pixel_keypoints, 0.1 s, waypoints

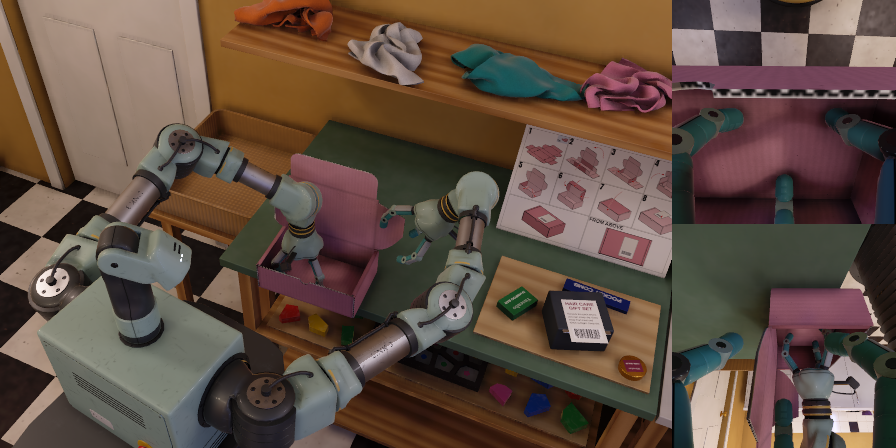R 145 32 1525, -58 40 71, -69 22 -69, 81, tips 0 -49 147, 42 24 147, -42 24 146. L -77 120 1635, 0 72 69, -99 9 -10, 81, tips 0 49 147, 42 -24 146, -42 -24 147. Base. Camera 1237, 2 -72 -69

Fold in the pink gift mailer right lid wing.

R581493494560518496529535493t500500500i501500500m500500500 L466527506444582505489576505t500496500i501498501m499496501 B500500501
